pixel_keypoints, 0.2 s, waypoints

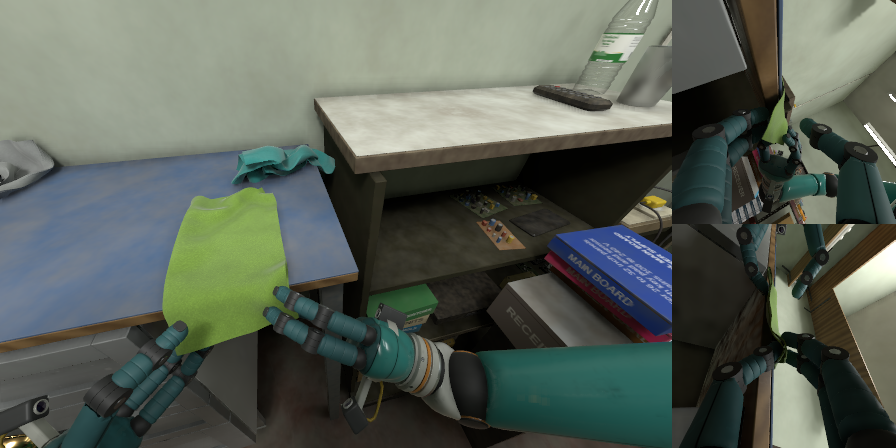R -56 89 260, -90 -43 -8, 16 -15 -98, 0, tips 0 -9 146, 12 5 147, -12 4 147. L -153 115 242, 53 -76 38, 12 -38 -92, 34, tips 0 26 145, 12 -24 146, -12 -24 146. Base. Head 0 40. Camera 1053, 0 -77 -64

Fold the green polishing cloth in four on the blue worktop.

R544684500t500523487i500483491m500483491 L242861517341669533360664499t500496500i500505500m500505500
